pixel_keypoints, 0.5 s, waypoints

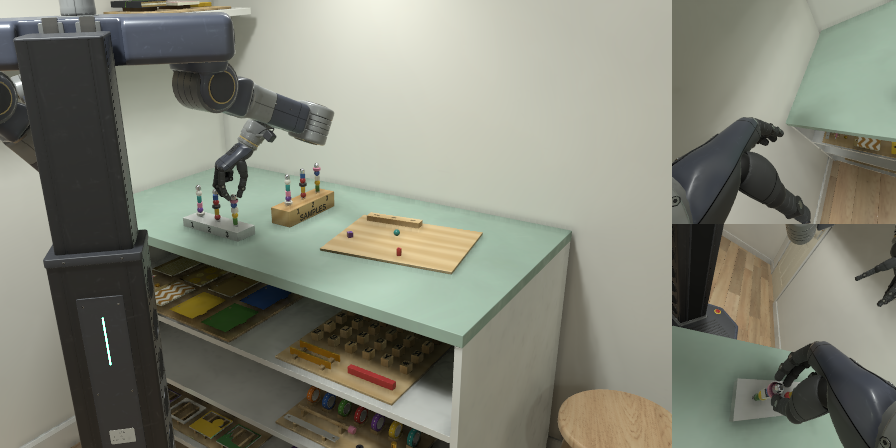R -282 -82 1795, 2 93 36, -90 18 -41, 17, tips 15 31 124, 24 63 125, 6 63 126, -10 41 64, -22 40 58. L -712 -169 1704, 2 93 36, 17 35 -92, 96, tips 15 12 123, 21 -106 124, 4 -106 125, -13 -107 122, -28 -104 102. Base. Camera 683, -2 -93 -36

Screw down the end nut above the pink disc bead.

R394391499403453498393456500t500505500i500496500m501495500r500499502l501499501 L220334500 B499499500
